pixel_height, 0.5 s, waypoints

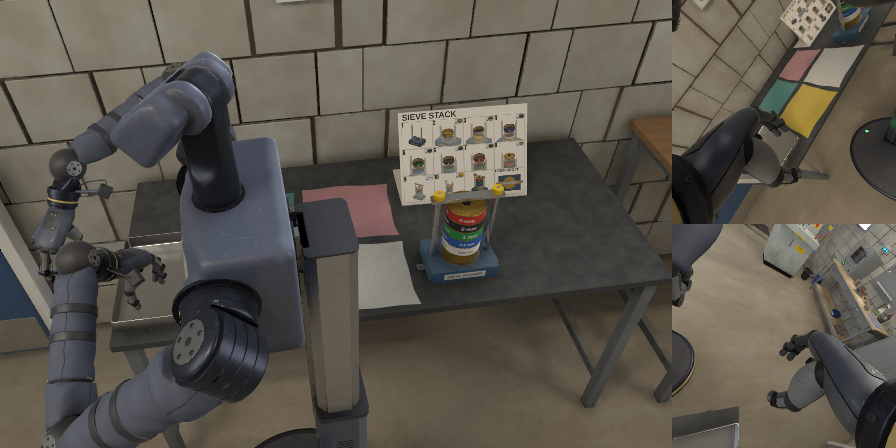R -608 948 881, 0 100 -2, -37 -1 -93, 59, tips 15 10 124, 24 84 125, 6 85 125, -10 40 66, -21 39 60. L -423 950 807, 1 100 1, -37 1 -93, 60, tips 15 -9 124, 24 -84 126, 6 -84 125, -10 -40 66, -22 -39 60. Base. Camera 1324, -2 69 72, 100 3 0

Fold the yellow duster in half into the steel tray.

R071264376500500500500t500500500i500500500m500500500r500501500l500500500 L147289375500500500501t500500500i500501500m500500500r500500499l500500500 B521497357
